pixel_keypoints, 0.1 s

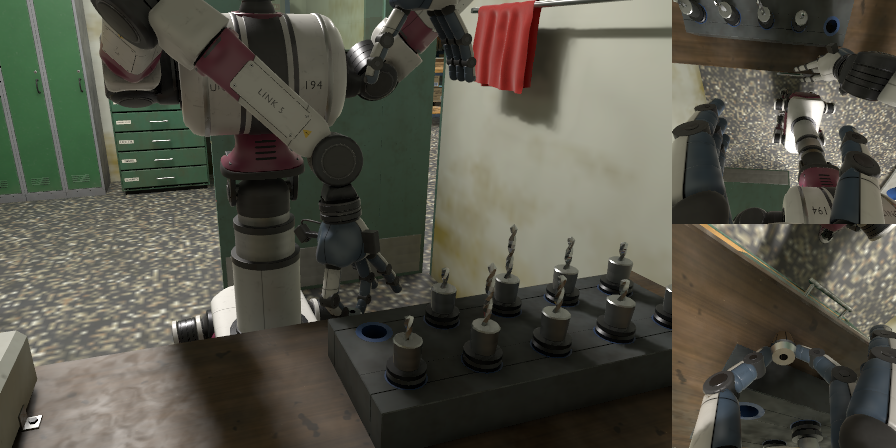R 25 132 769, 12 96 26, 59 -28 76, 21, tips 0 -20 144, 23 95 135, 0 18 146, -23 95 135. L 124 -229 765, 0 94 34, -95 10 -28, 126, tips 0 76 145, 23 -74 147, 0 -74 147, -23 -74 147. Camera 427, 0 -94 -34

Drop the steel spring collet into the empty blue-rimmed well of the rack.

R506494489510614497520604483t500510497i500493504m500486495r500493504 L586144500
